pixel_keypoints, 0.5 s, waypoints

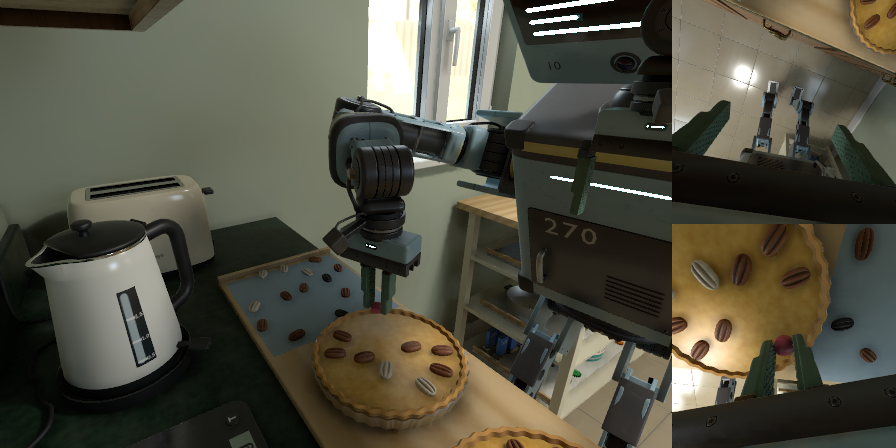R 65 122 587, 2 92 39, -81 -22 55, 20. L 354 -8 446, 1 93 37, -63 -28 72, 110. Base. Camera 413, -1 -93 -37

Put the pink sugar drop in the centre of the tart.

R556552384558669401545660385 L826332500736468500862513500 B500500500
